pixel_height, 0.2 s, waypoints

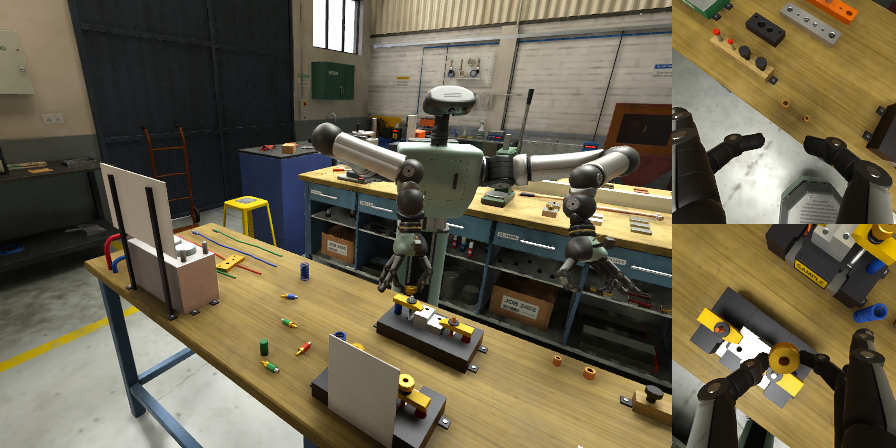R 213 487 826, 1 93 -37, -100 -1 -6, 28, tips 0 -24 144, 23 84 143, 0 22 146, -23 78 145. L 662 467 773, -4 82 -56, -100 0 8, 39, tips 0 30 129, 23 -101 131, 0 -28 131, -23 -103 129. Base. Camera 655, 1 35 94, 100 -2 0

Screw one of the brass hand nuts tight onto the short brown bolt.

R424290163512488503485t500520493i500505497m500470487r500500500 L588292188500500500501t500501500i500497497m500500500r500500500 B500500500
